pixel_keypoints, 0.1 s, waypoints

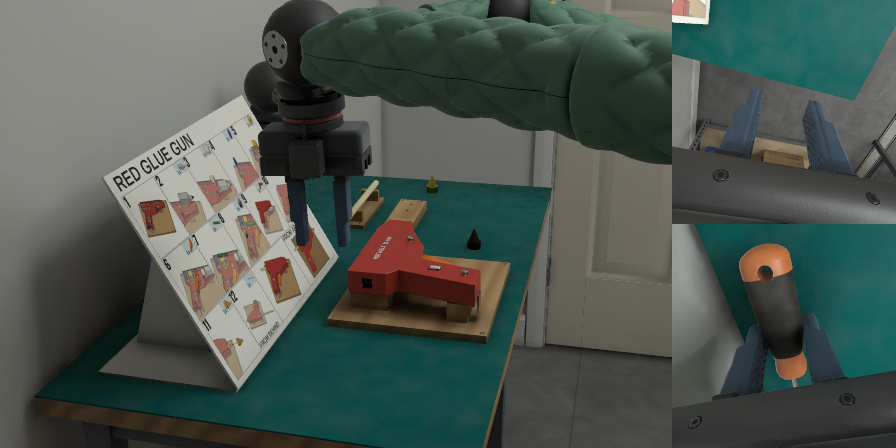R -129 -50 1693, -8 89 45, 94 22 -26, 30. L -14 10 1020, 8 93 35, 97 1 -25, 35. Base. Camera 594, -3 -93 -36

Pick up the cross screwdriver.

R460334457443427457465429466 L491281589555405587496436582 B500500500
